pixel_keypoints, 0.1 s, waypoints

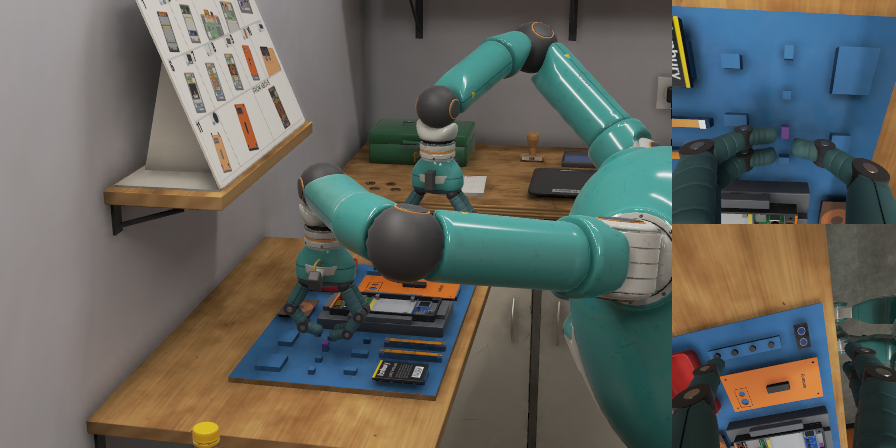R 175 27 1944, 2 95 31, 91 10 -39, 126, tips 0 -75 146, 12 74 147, -12 74 147. L -13 170 1683, 2 95 30, -97 -6 25, 13, tips 0 16 129, 12 -14 131, -12 -14 131. Base. Camera 1602, -2 -95 -30

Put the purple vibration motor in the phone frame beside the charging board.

R600422500t500500500i500500500m500500500 L489557500479668501502671500t500500500i500500500m500500500 B499500500
